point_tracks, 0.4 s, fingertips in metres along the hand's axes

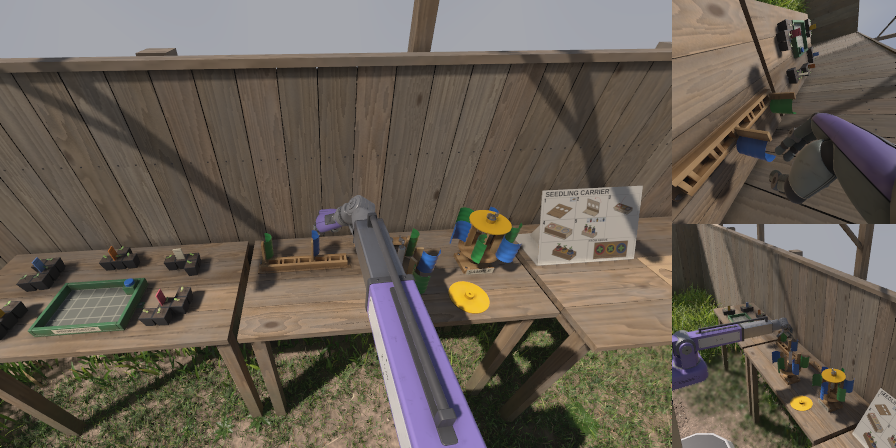R -29 24 1053, 4 22 97, -100 8 2, 21, tips 14 29 122, 24 66 123, 6 66 123, -8 31 78, -18 32 70. Base. Camera 875, 0 -78 -63
0: (324.7, 222.2, 0.936)
1: (332.7, 229.3, 1.053)
2: (321.4, 230.1, 1.053)
3 thumb: (0.014, 0.029, 0.122)
4 index: (0.024, 0.066, 0.123)
5 middle: (0.006, 0.066, 0.123)
6 ring: (-0.008, 0.031, 0.078)
7 little: (-0.018, 0.032, 0.070)
base: (0.000, 0.000, 0.000)

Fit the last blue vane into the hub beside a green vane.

0: (310.6, 228.8, 0.979)
1: (316.4, 237.8, 1.094)
2: (305.4, 238.2, 1.091)
3 thumb: (0.015, 0.029, 0.122)
5 middle: (0.006, 0.065, 0.123)
6 ring: (-0.009, 0.031, 0.077)
7 little: (-0.018, 0.032, 0.071)
